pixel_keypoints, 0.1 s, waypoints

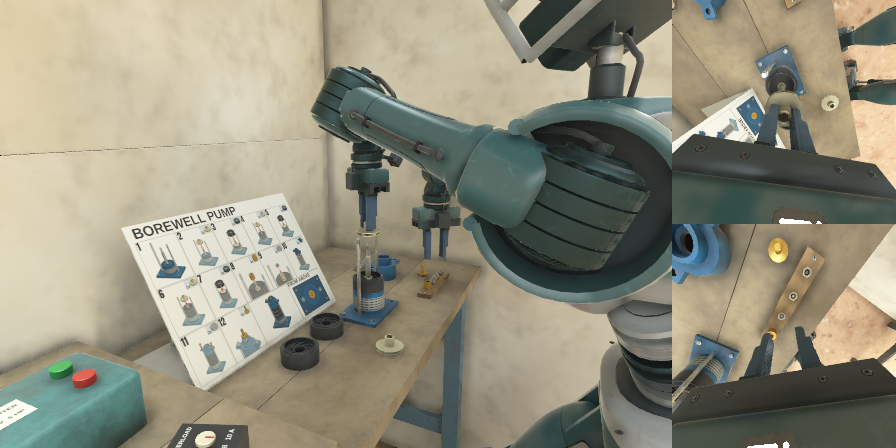R 254 75 1049, 3 97 24, 97 -8 22, 31. L 71 -2 900, 3 98 22, 39 19 -90, 17. Base. Camera 410, -3 -98 -22

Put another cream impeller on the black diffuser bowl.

R599474501587543499607541501 L530424508533506517529504500 B499500500
